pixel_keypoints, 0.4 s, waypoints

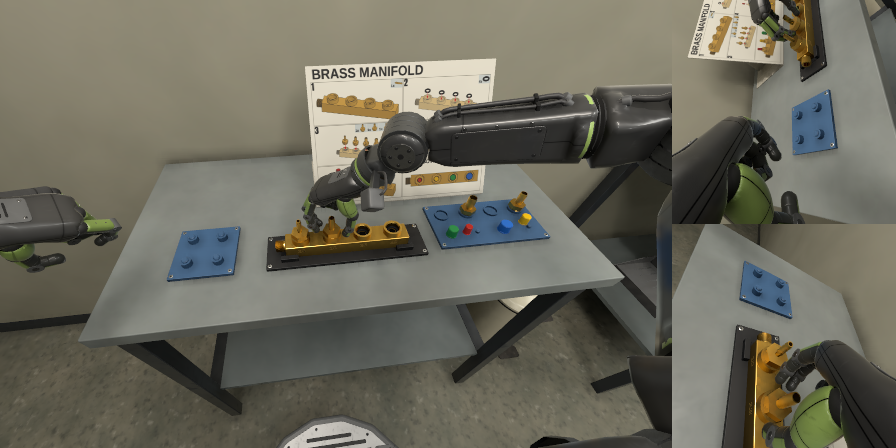R -9 7 538, 0 68 73, -95 -23 22, 42, tips 15 18 124, 24 75 125, 6 76 125, -10 41 66, -22 39 59. L -368 40 405, -23 41 88, -80 44 -41, 22, tips 17 -21 106, 17 -73 107, 6 -43 74, -10 -40 66, -21 -39 60. Base. Head -7 47. Camera 1347, 0 -68 -74

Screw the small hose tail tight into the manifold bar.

R493430500508509502481499498t500505500i500496500m500496500r500500500l500500501 L186486500230551498267528502t500500500i500500500m500500499r500500500l500500500 B500500500 E500500
